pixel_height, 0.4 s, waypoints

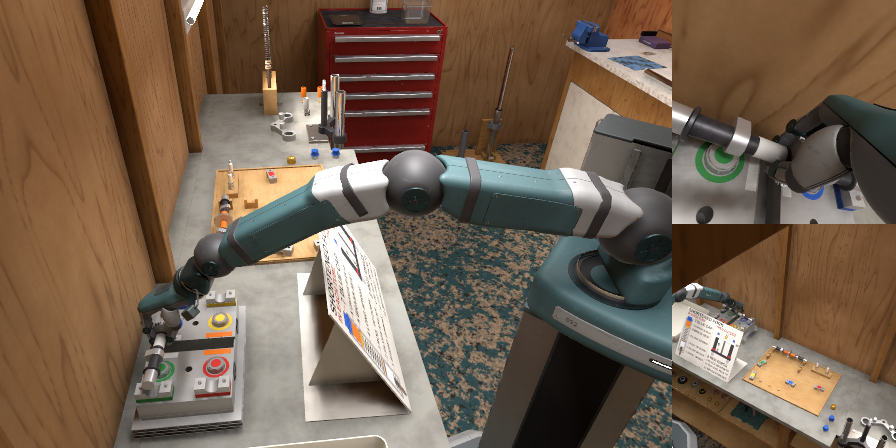R -316 741 650, -5 99 -12, -97 -2 25, 0, tips 17 39 123, 25 52 125, 6 56 124. Base. Camera 846, 1 58 81, 100 -2 0

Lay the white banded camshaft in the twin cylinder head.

R164344094498502499505t500496500i500503500m500503500 B500500501
